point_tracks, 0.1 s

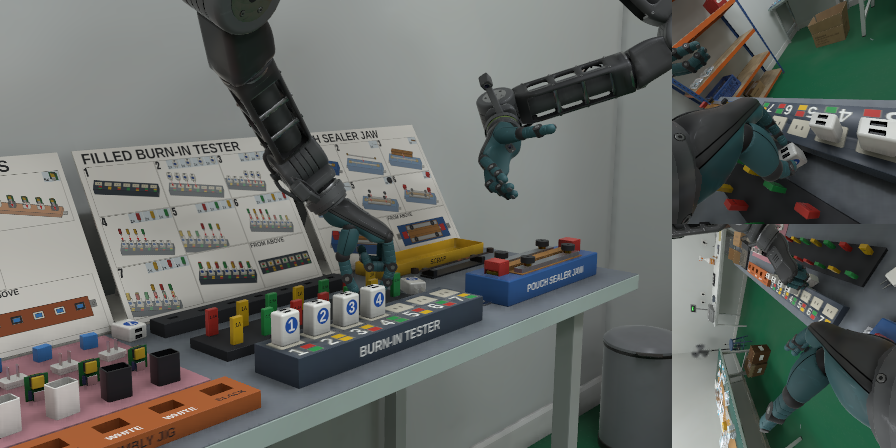R 304 -110 1326, 42 14 -90, -66 73 -19, 96, tips 15 -12 123, 21 106 124, 4 106 125, -13 107 122. L 48 95 1272, 1 98 17, -100 2 -7, 15, tips 15 -26 124, 15 -68 125, 6 -43 74, -10 -40 66. Base. Camera 391, 0 -98 -18
0: (481.9, 149.5, 1.434)
1: (547.5, 128.5, 1.337)
2: (503.0, 180.6, 1.315)
3: (0.015, -0.012, 0.123)
4: (0.021, 0.106, 0.124)
5: (0.004, 0.106, 0.125)
6: (-0.013, 0.107, 0.122)
10: (366.5, 207.7, 1.251)
11: (355.4, 285.5, 1.271)
12: (377.9, 284.9, 1.273)
13: (0.015, -0.026, 0.124)
14: (0.015, -0.068, 0.125)
15: (0.006, -0.043, 0.074)
16: (-0.010, -0.040, 0.066)
base: (0.000, 0.000, 0.000)

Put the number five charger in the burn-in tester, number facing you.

0: (481.9, 149.5, 1.434)
1: (547.5, 128.5, 1.337)
2: (502.9, 180.6, 1.315)
10: (366.6, 214.3, 1.253)
11: (359.2, 291.7, 1.273)
12: (374.1, 291.4, 1.274)
13: (0.016, -0.040, 0.121)
14: (0.017, -0.055, 0.122)
15: (0.006, -0.043, 0.073)
16: (-0.010, -0.040, 0.065)
